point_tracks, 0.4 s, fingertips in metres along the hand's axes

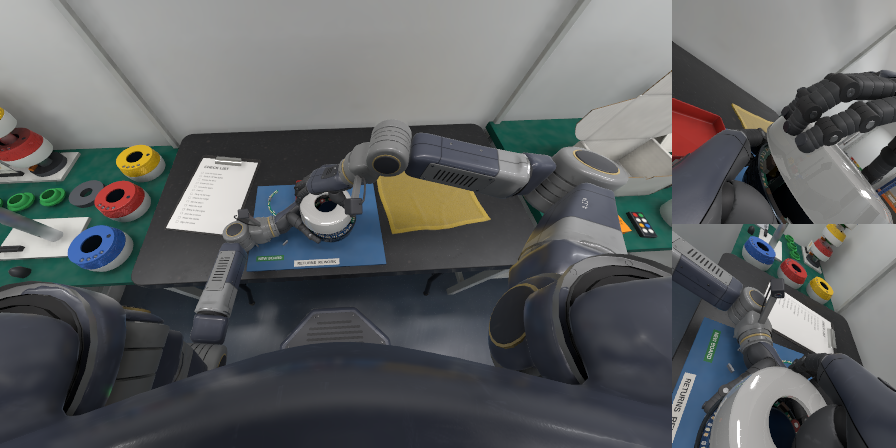R -28 -41 553, -1 48 88, -95 -28 15, 96, tips 13 -23 118, 22 113 120, 5 115 121, -11 113 118, -28 107 101. L -28 -15 608, 95 26 -15, -30 85 -43, 96, tips 15 19 120, 22 -116 118, 4 -112 122, -13 -109 120, -28 -106 101. Base. Head -3 62. Camera 1370, 0 -47 -88
0: (321.5, 173.7, 0.448)
1: (346.2, 212.9, 0.545)
2: (302.0, 200.3, 0.562)
3 thumb: (0.013, -0.023, 0.118)
4 index: (0.022, 0.113, 0.120)
5 middle: (0.005, 0.115, 0.121)
6 ring: (-0.011, 0.113, 0.118)
7 little: (-0.028, 0.107, 0.101)
10: (283.9, 206.4, 0.625)
11: (317.7, 236.2, 0.583)
12: (331.2, 200.1, 0.632)
13 thumb: (0.015, 0.019, 0.120)
14 index: (0.022, -0.116, 0.118)
15 middle: (0.004, -0.112, 0.122)
16 ring: (-0.013, -0.109, 0.120)
17 little: (-0.028, -0.106, 0.101)
base: (0.000, 0.000, 0.000)
head: (-0.049, 1.080)

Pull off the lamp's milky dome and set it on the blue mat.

0: (321.5, 171.1, 0.441)
1: (346.5, 211.2, 0.538)
2: (301.7, 198.6, 0.555)
3 thumb: (0.015, 0.027, 0.125)
4 index: (0.018, 0.088, 0.126)
5 middle: (0.005, 0.097, 0.124)
6 ring: (-0.010, 0.103, 0.121)
10: (283.7, 206.2, 0.624)
11: (317.4, 236.2, 0.583)
12: (331.0, 200.0, 0.632)
13 thumb: (0.015, -0.027, 0.125)
14 index: (0.022, -0.083, 0.126)
15 middle: (0.004, -0.094, 0.124)
head: (-0.050, 1.078)
